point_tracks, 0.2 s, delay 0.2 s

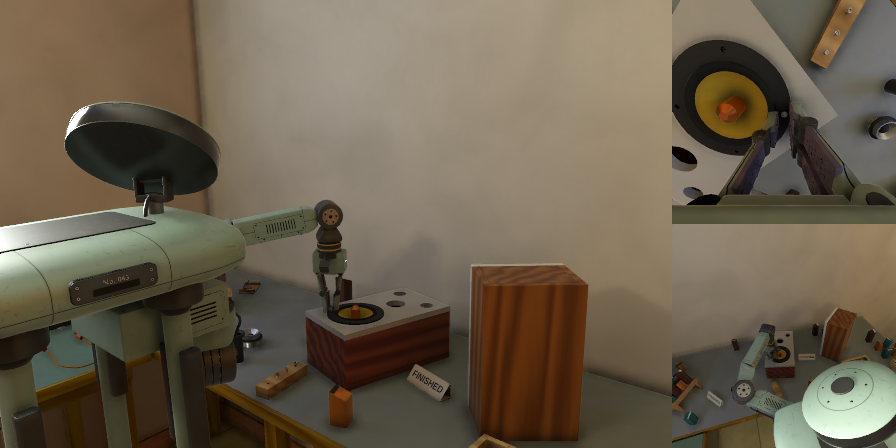R -13 215 1521, 3 98 21, -98 -1 18, 13. Base. Camera 701, -3 -98 -21
0: (328.8, 259.9, 1.496)
1: (336.3, 303.0, 1.518)
2: (324.2, 302.6, 1.524)
base: (0.000, 0.000, 0.000)

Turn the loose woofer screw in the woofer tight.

0: (326.8, 260.1, 1.494)
1: (332.6, 301.5, 1.531)
2: (323.6, 304.7, 1.509)
